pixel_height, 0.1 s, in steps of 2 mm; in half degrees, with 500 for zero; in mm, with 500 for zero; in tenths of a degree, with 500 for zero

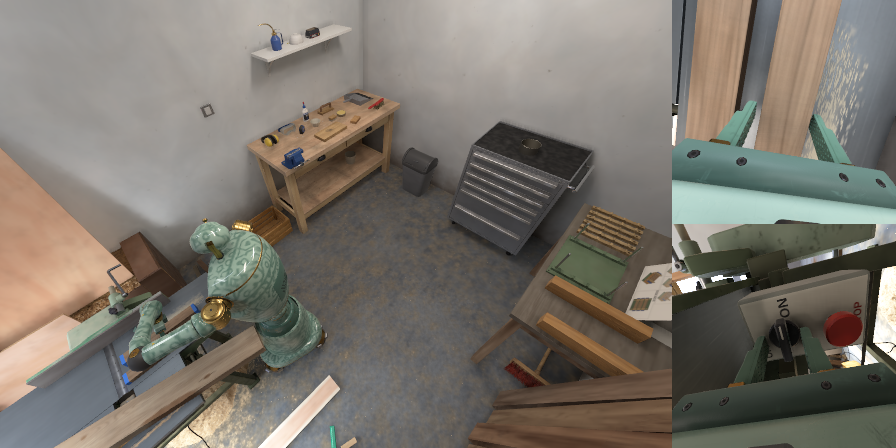R -946 1605 796, -73 0 -68, 0 100 0, 42. L -1050 1395 510, -22 95 -21, -69 0 73, 68. Base. Camera 2236, -6 75 66, 100 8 0

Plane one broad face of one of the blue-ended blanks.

R212298315 L159330434498500502500 B500500500
